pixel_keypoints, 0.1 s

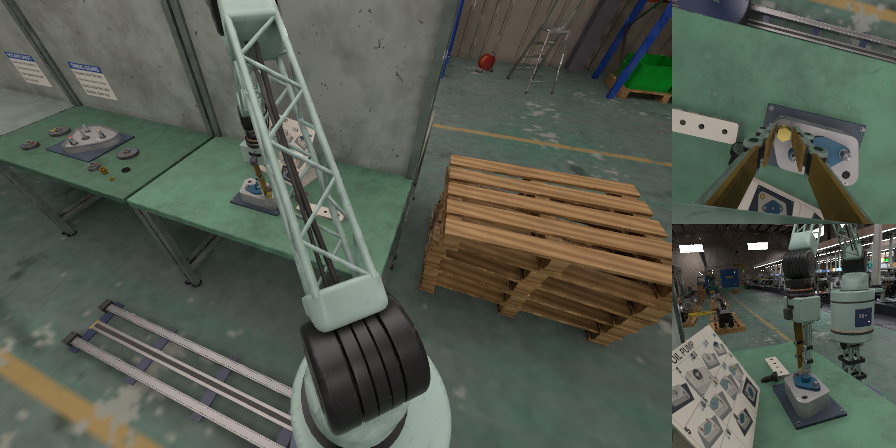R -292 -143 1199, 0 69 72, -96 -20 19, 33. Base. Camera 859, 0 -70 -72

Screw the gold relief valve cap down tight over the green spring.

R428416500439450505426450495
